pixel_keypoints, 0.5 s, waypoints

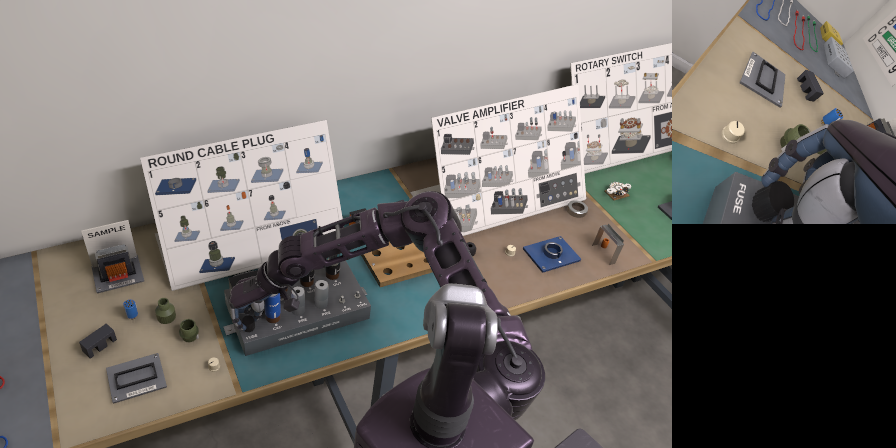R -177 196 1366, -3 71 70, -100 1 -5, 4, tips 1 27 105, 24 49 105, 5 38 58, -8 35 52, -18 34 47. Base. Camera 1162, 4 -72 -69

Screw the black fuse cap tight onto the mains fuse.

R408585500416643500407644500t513509497i492492496m500500499l500500500
